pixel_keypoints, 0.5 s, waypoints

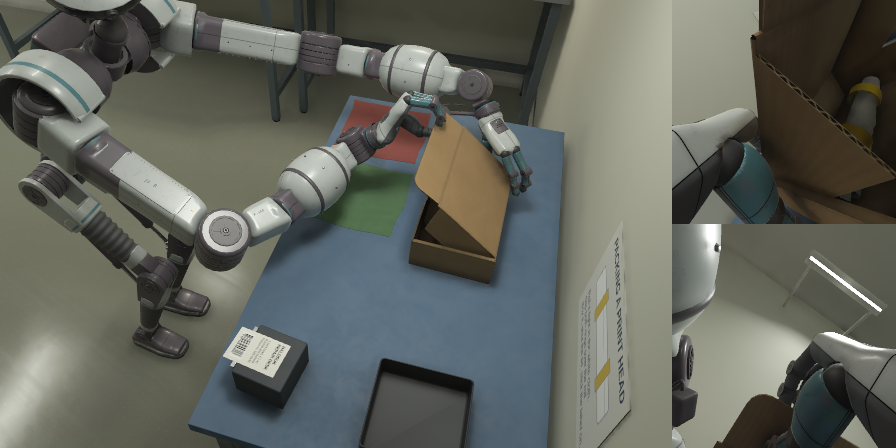R 264 -255 1356, 95 19 -23, -4 -69 -72, 19, tips 20 7 152, 29 46 134, 7 48 131. L 436 -118 1498, 20 82 54, -43 -42 80, 105, tips 21 5 154, 30 -121 155, 6 -121 154. Base. Camera 1939, 0 -68 -74

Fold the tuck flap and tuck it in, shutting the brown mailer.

R560328500608344495610334505t502523501i500495494m500497497 L661370500649420498679444502t500500500i500500500m500500500 B500500500
